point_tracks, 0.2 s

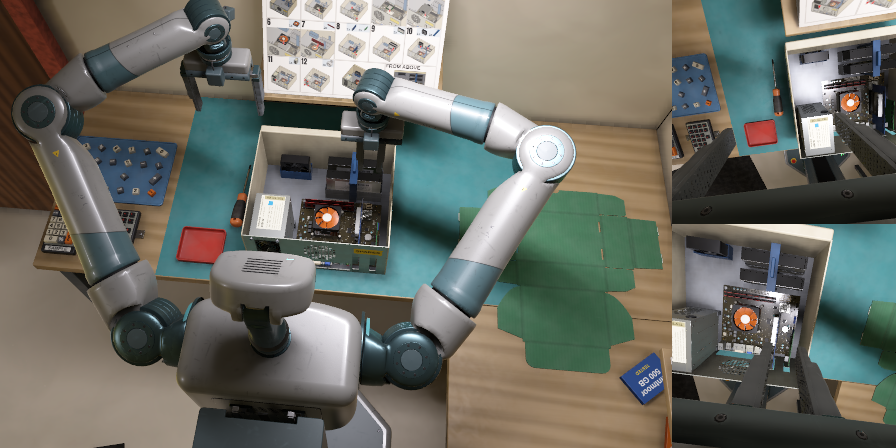R 78 -136 1455, 1 46 89, 99 8 -6, 30. L -235 -261 1405, 1 45 89, 100 8 -5, 128. Base. Camera 2401, -1 -45 -89
0: (371.0, 133.0, 1.349)
1: (358.1, 163.0, 1.456)
2: (379.7, 164.7, 1.454)
10: (219.2, 68.9, 1.298)
11: (261.7, 107.6, 1.401)
12: (195.7, 102.8, 1.409)
base: (0.000, 0.000, 0.000)

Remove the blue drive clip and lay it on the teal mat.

0: (363.5, 127.4, 1.414)
1: (351.7, 156.1, 1.522)
2: (372.4, 157.7, 1.519)
10: (219.2, 68.8, 1.298)
11: (261.7, 107.6, 1.401)
12: (195.7, 102.9, 1.409)
